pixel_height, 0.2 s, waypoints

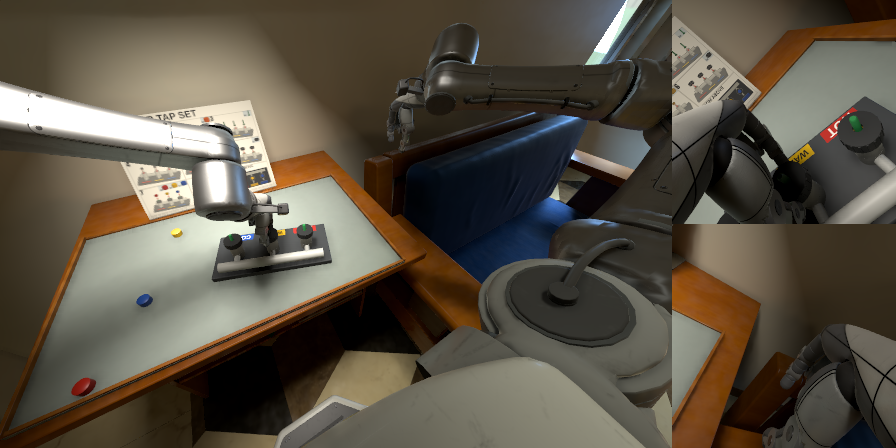R 168 274 601, 0 100 0, -24 0 97, 29, tips 14 20 134, 17 82 135, 7 47 80, -11 43 71. L -171 413 388, -1 100 0, 10 0 -99, 25, tips 14 -21 134, 17 -77 135, 7 -47 74, -11 -43 65. Base. Camera 503, 0 70 71, 100 0 0

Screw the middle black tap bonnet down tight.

R396141228t500499500i500500500m500500500r500500499 L268231089500469499501t500501500i500499500m500500500r500500500 B500500500
